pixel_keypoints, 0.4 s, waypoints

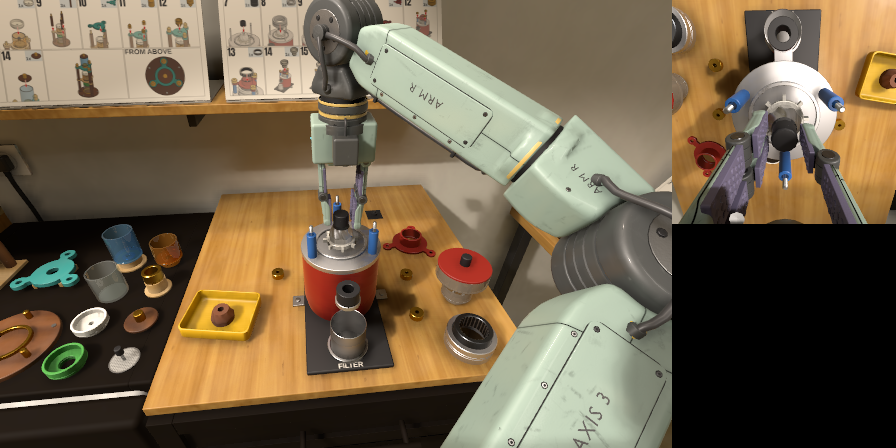R 9 -18 509, 0 82 57, -100 5 -7, 30. Base. Head -1 35. Camera 475, 0 -82 -57

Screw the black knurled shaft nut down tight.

R505371500512471531497493468 B500500500 E500500
